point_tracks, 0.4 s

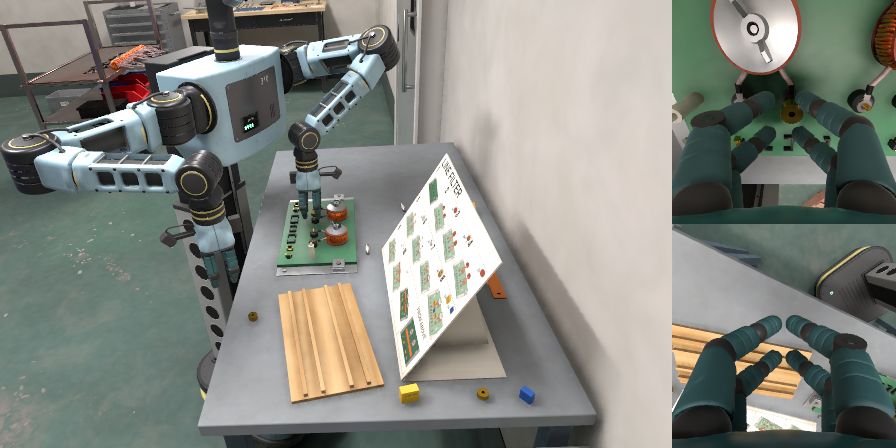R -222 102 931, 5 85 53, -42 -46 78, 3, tips 19 -9 131, 19 9 131, -19 9 131, -19 -10 131. L -68 -36 1335, 6 85 53, -1 53 -85, 16, tips 19 17 132, 19 -16 131, -19 -15 131, -19 15 131. Base. Camera 713, -6 -85 -53
0: (210.1, 223.1, 0.868)
1: (223.3, 278.1, 0.922)
2: (220.6, 271.8, 0.940)
3: (0.019, -0.009, 0.131)
4: (0.019, 0.009, 0.131)
5: (-0.019, 0.009, 0.131)
6: (-0.019, -0.010, 0.131)
10: (306.8, 171.4, 1.272)
11: (310.4, 213.4, 1.320)
12: (311.1, 206.9, 1.351)
13: (0.019, 0.017, 0.132)
14: (0.019, -0.016, 0.131)
15: (-0.019, -0.015, 0.131)
16: (-0.019, 0.015, 0.131)
base: (0.000, 0.000, 0.000)

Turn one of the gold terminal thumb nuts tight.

0: (208.0, 223.5, 0.867)
1: (221.5, 278.5, 0.922)
2: (218.8, 272.1, 0.940)
3: (0.019, -0.010, 0.131)
4: (0.019, 0.010, 0.131)
6: (-0.019, -0.009, 0.131)
10: (304.7, 174.2, 1.258)
11: (308.4, 216.3, 1.307)
12: (309.2, 209.9, 1.336)
13: (0.019, 0.016, 0.131)
14: (0.019, -0.015, 0.131)
